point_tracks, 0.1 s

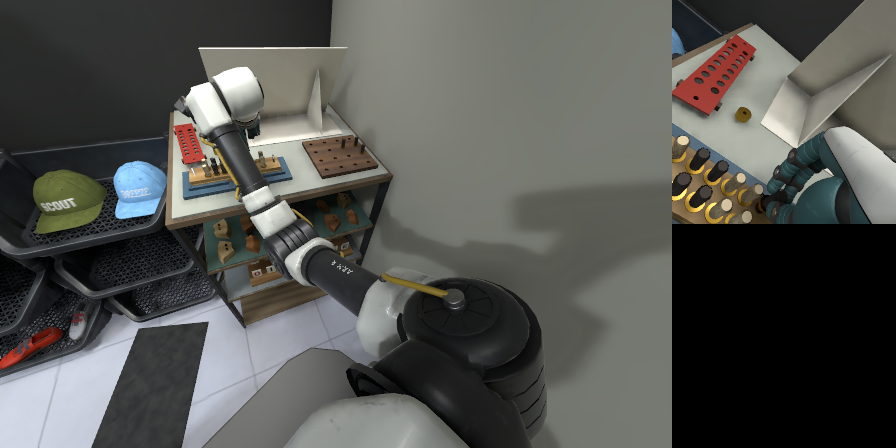R -254 -203 626, -12 60 79, -38 -76 52, 3, tips 15 38 125, 24 57 125, 6 55 126, -10 43 57, -22 41 52. Base. Head -46 45. Camera 456, 9 -64 -76
0: (232.6, 105.8, 0.531)
1: (243.8, 152.1, 0.620)
2: (242.4, 147.2, 0.632)
3: (0.015, 0.038, 0.125)
4: (0.024, 0.057, 0.125)
5: (0.006, 0.055, 0.126)
6: (-0.010, 0.043, 0.057)
7: (-0.022, 0.041, 0.052)
base: (0.000, 0.000, 0.000)
head: (-0.800, 0.779)

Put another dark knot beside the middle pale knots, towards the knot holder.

0: (234.0, 108.6, 0.535)
1: (244.4, 153.8, 0.625)
2: (243.2, 149.5, 0.635)
3: (0.015, 0.046, 0.122)
4: (0.023, 0.054, 0.124)
5: (0.006, 0.051, 0.124)
7: (-0.021, 0.041, 0.052)
